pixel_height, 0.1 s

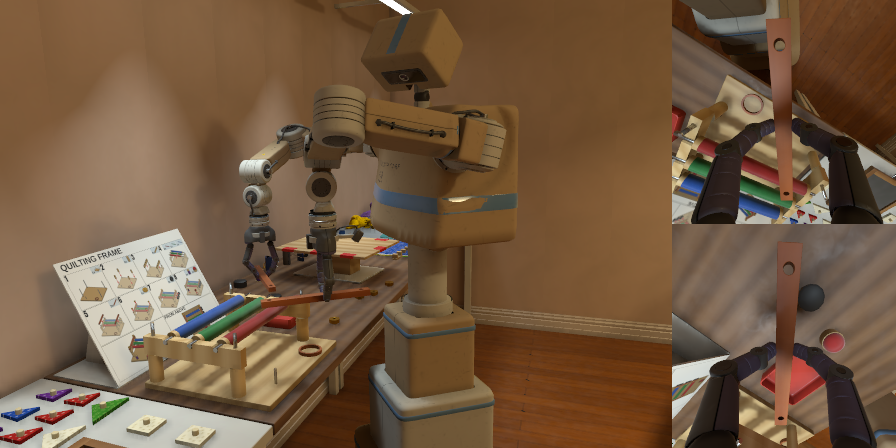R -235 437 1591, 0 100 0, 95 0 32, 13, tips 0 -14 145, 0 15 146. L -34 364 1152, 0 100 0, 22 0 -97, 13, tips 0 14 145, 0 -15 146. Base. Camera 548, -1 18 98, 100 3 0

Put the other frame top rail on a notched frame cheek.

R259271132500478500487t500528484i500459473 L324292184500500500487t500473485i500542472 B500500500
